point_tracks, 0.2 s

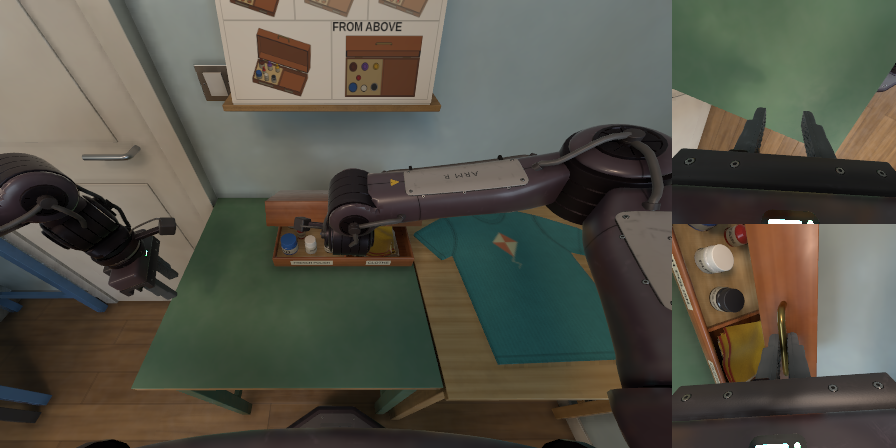R 20 -15 616, -1 -15 99, 0 -99 -15, 8. L -355 128 538, 13 62 77, 35 70 -62, 40. Base. Head 0 48. Camera 1431, 0 -67 -75
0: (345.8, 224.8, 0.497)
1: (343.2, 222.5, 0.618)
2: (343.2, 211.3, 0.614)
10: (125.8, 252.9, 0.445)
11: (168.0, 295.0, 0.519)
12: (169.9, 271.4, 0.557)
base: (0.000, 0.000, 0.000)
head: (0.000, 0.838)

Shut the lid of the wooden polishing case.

0: (345.5, 241.5, 0.508)
1: (343.4, 237.9, 0.629)
2: (343.4, 229.9, 0.627)
10: (126.1, 252.8, 0.446)
11: (168.2, 294.9, 0.520)
12: (170.0, 271.3, 0.557)
